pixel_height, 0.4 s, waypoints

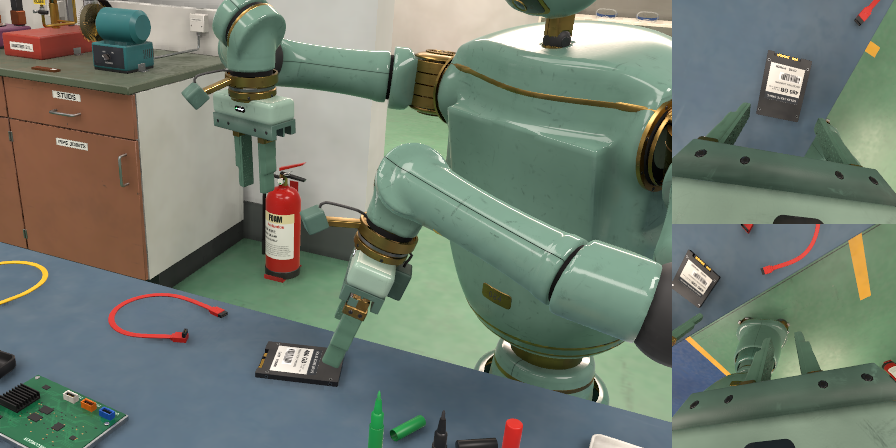R -99 315 901, 4 100 3, -78 1 63, 30. L 23 435 703, -33 94 5, 14 0 99, 90. Camera 484, 2 39 92, 100 -4 0

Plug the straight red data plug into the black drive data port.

R255179169 L328357015
